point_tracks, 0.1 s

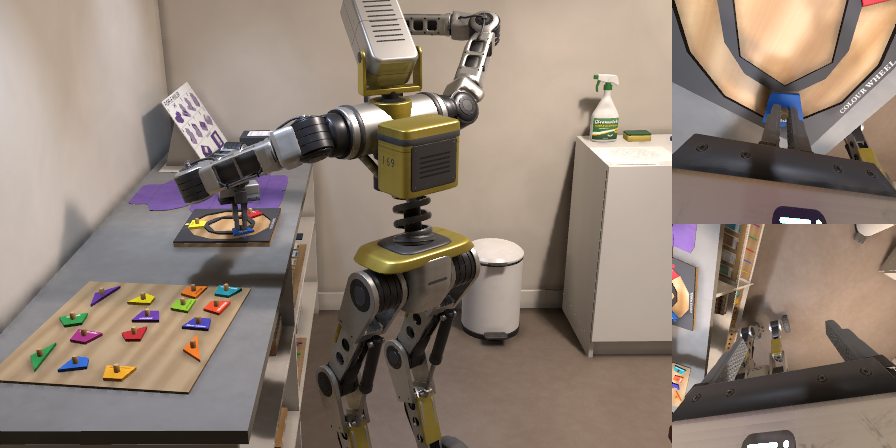R 141 -379 2264, 3 94 35, 83 -22 51, 110. L -268 2 2154, 3 93 35, 95 -13 27, 11. Base. Camera 794, -3 -94 -35
0: (382.3, 54.2, 2.223)
1: (364.9, 98.1, 2.231)
2: (399.9, 92.4, 2.298)
10: (236.6, 183.2, 2.111)
11: (245.2, 223.1, 2.158)
12: (234.5, 224.5, 2.150)
base: (0.000, 0.000, 0.000)

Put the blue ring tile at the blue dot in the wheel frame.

10: (236.6, 183.6, 2.111)
11: (243.4, 223.6, 2.157)
12: (236.4, 224.6, 2.151)
